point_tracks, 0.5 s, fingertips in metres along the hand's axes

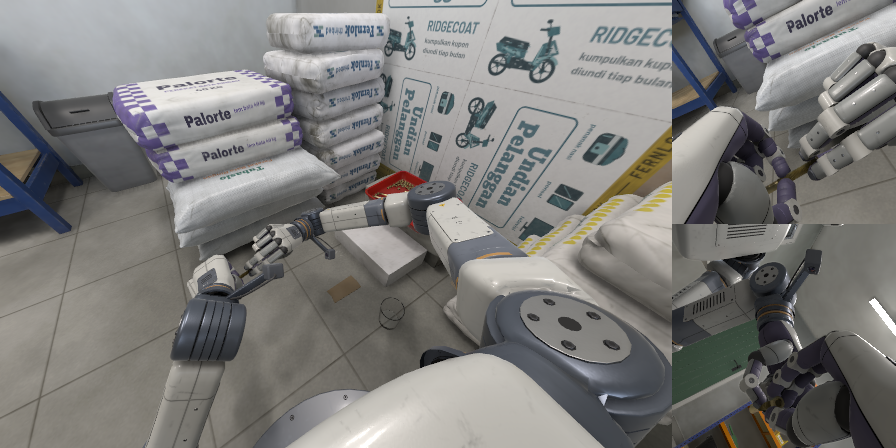R -185 99 503, -77 59 -25, 16 -21 -97, 5, tips 16 36 125, 24 57 125, 6 55 126, -10 42 59, -21 41 54. L -220 122 498, -3 37 93, 64 72 -26, 0, tips 18 -34 107, 19 -50 108, 7 -45 63, -10 -43 56, -22 -41 51. Base. Head -32 44. Camera 833, 0 -72 -69
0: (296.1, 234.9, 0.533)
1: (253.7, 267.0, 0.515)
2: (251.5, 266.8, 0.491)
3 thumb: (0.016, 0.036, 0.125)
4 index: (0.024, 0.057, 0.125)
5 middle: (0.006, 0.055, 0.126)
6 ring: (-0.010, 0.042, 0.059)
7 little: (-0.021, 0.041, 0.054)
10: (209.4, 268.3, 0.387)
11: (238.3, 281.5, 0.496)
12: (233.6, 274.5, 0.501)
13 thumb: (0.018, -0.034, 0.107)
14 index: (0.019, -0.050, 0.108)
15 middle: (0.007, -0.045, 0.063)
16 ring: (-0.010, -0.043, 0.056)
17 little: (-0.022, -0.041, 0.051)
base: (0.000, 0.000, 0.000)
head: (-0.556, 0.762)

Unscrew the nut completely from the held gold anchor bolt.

0: (296.0, 234.5, 0.532)
1: (250.5, 263.7, 0.506)
2: (254.6, 270.0, 0.496)
3 thumb: (0.015, 0.042, 0.123)
4 index: (0.023, 0.055, 0.125)
5 middle: (0.006, 0.053, 0.125)
10: (209.3, 268.4, 0.387)
11: (238.3, 281.6, 0.496)
12: (233.5, 274.6, 0.501)
13 thumb: (0.020, -0.046, 0.102)
14 index: (0.023, -0.036, 0.096)
16 ring: (-0.011, -0.043, 0.056)
17 little: (-0.021, -0.041, 0.051)
